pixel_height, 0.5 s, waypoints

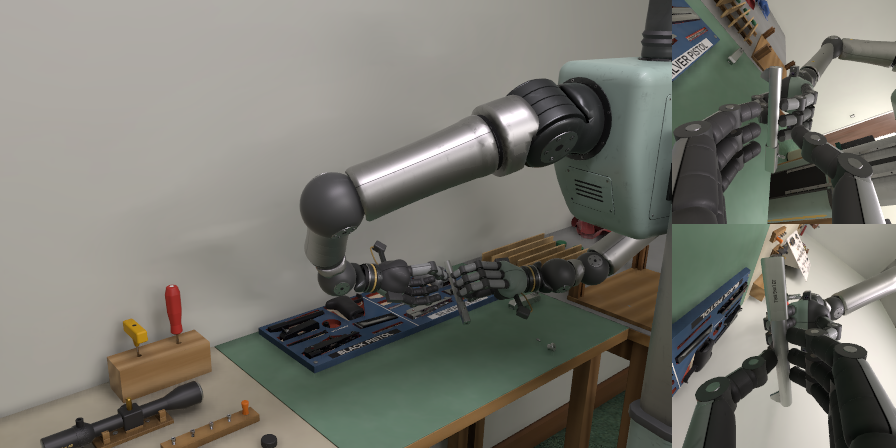R 266 588 1328, -97 1 -23, 13 -81 -57, 8, tips 0 -15 144, 23 10 146, 0 10 146, -23 10 146. L 214 566 1310, 92 19 35, 35 -79 -50, 30, tips 0 16 145, 23 -31 147, 0 -31 147, -23 -31 147. Base. Camera 739, 0 32 95, 100 0 0

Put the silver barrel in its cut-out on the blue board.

R459286151500500500492t500524487i500487494m500484493r500488495 L452301136500499500499t500500500i500500500m500500500r500500500 B500500500
